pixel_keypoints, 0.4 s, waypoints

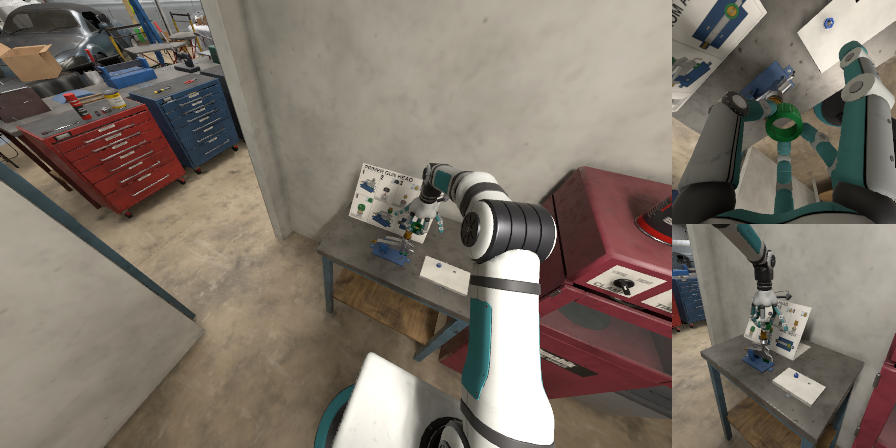R 325 11 906, 1 67 74, -51 64 -58, 38, tips 0 -28 146, 90 -29 145, 16 21 147, -15 21 146, -95 -31 143. Base. Camera 922, 0 -67 -74

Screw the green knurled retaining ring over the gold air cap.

R581470518574496513573507521t500513494i500500500m493489495r506492495l495499496 B500500500
